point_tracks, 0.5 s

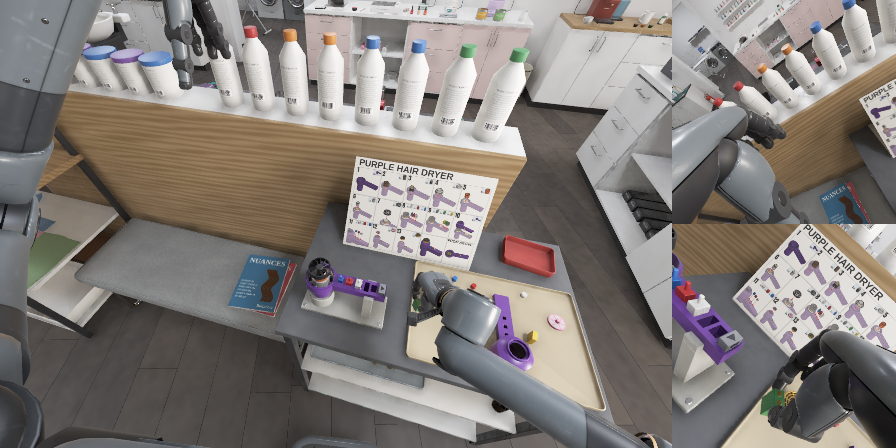R 204 188 678, -2 63 78, 3 -78 63, 6, tips 16 31 123, 25 62 125, 6 45 63, -13 42 57. L -198 -239 417, 0 66 75, -10 74 -66, 96, tips 17 13 122, 29 -106 123, 6 -107 125, -18 -107 121. Base. Camera 1624, 0 -66 -75
0: (434.2, 277.0, 0.585)
1: (420.4, 305.9, 0.670)
2: (418.6, 295.8, 0.686)
3: (0.016, 0.031, 0.123)
4: (0.025, 0.062, 0.125)
5: (0.006, 0.045, 0.063)
6: (-0.013, 0.042, 0.057)
10: (165.4, -50.4, 0.327)
11: (184.1, 77.7, 0.379)
12: (216.7, 49.0, 0.455)
13: (0.017, 0.013, 0.122)
14: (0.029, -0.106, 0.123)
15: (0.006, -0.107, 0.125)
16: (-0.018, -0.107, 0.121)
base: (0.000, 0.000, 0.000)

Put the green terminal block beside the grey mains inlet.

0: (405.6, 257.7, 0.578)
1: (394.7, 288.0, 0.666)
2: (396.6, 280.9, 0.677)
3: (0.017, 0.039, 0.121)
4: (0.024, 0.054, 0.122)
5: (0.006, 0.045, 0.064)
6: (-0.013, 0.041, 0.057)
10: (165.4, -50.5, 0.328)
11: (184.1, 77.5, 0.379)
12: (216.7, 48.8, 0.456)
